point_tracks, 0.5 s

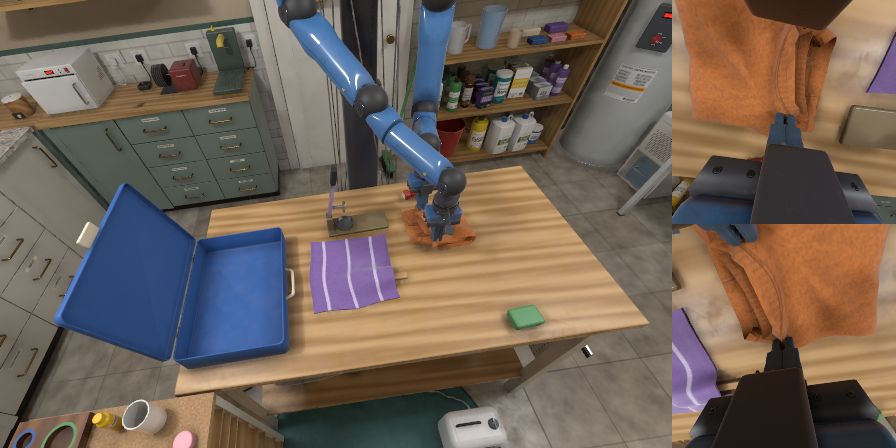R 316 36 969, 8 65 75, 99 -11 -1, 5. L 291 -64 1052, 10 75 65, -99 12 2, 4. Base. Camera 837, -8 -65 -75
0: (442.7, 208.3, 0.878)
1: (431.7, 235.0, 0.969)
2: (439.6, 234.1, 0.969)
10: (423.3, 174.4, 0.974)
11: (416.8, 204.8, 1.053)
12: (423.8, 203.9, 1.052)
base: (0.000, 0.000, 0.000)

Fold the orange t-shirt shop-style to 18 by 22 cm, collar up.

0: (441.1, 213.7, 0.897)
1: (431.3, 239.4, 0.987)
2: (437.5, 238.6, 0.987)
10: (422.2, 180.0, 0.992)
11: (416.5, 209.4, 1.071)
12: (422.2, 208.7, 1.071)
